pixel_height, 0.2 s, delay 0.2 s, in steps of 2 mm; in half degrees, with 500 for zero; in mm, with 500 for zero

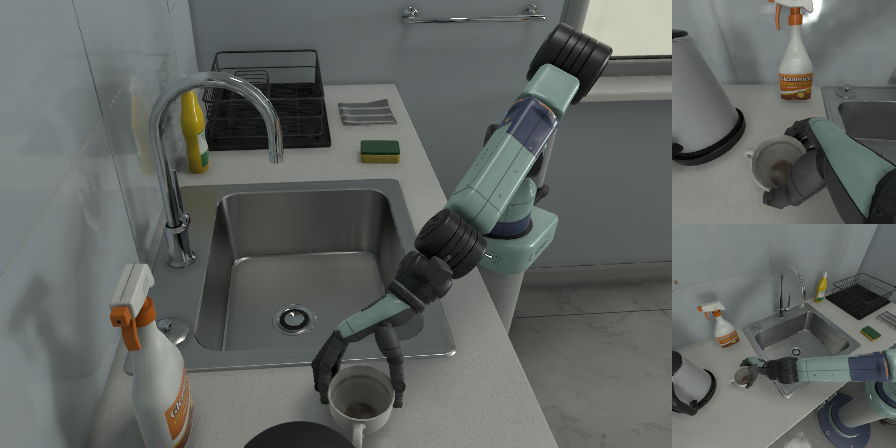R 34 605 465, -5 77 -64, -100 0 8, 76, tips 15 -1 124, 21 92 125, 4 90 125, -12 85 122, -27 85 109. Camera 1566, 0 58 82, 100 0 0

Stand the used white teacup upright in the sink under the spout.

R358368502500500500485t501521501i500485500m500491499r500500500l500500500
